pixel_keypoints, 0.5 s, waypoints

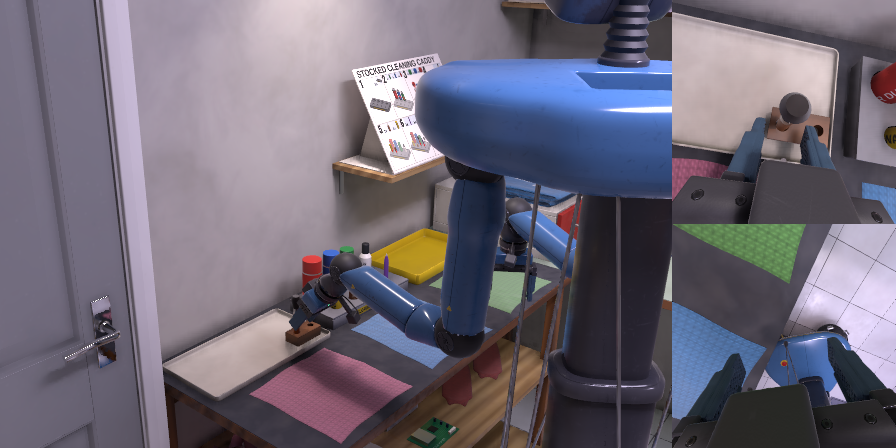R 444 180 1885, 0 93 36, 99 4 -10, 94. L -82 233 1794, -47 59 66, 65 -28 71, 42. Base. Camera 938, 0 -93 -36

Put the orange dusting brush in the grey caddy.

R674539500 L480605512466636510451648513 B500500500
